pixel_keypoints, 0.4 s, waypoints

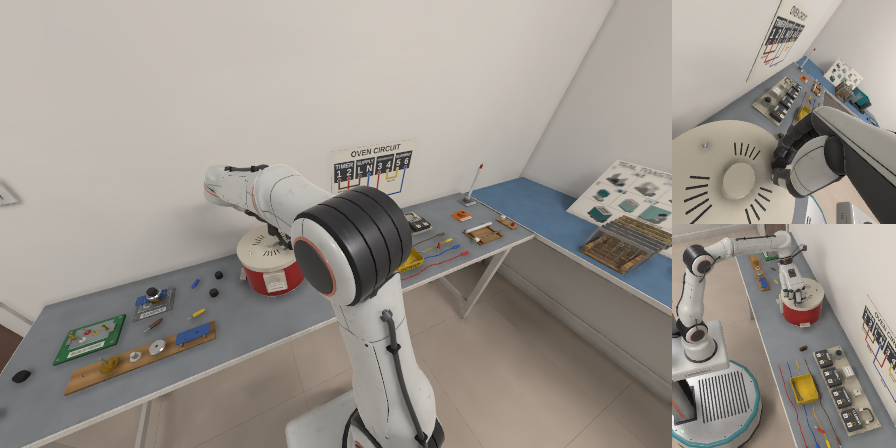R -151 62 747, 0 79 61, 88 -29 37, 17, tips 21 47 177, 33 85 179, 8 84 178, -14 61 79, -31 59 72. Camera 682, 0 -79 -61

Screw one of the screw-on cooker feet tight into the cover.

R448482502447528502460524499t500499500i500501500m500501500r500500500l501499500
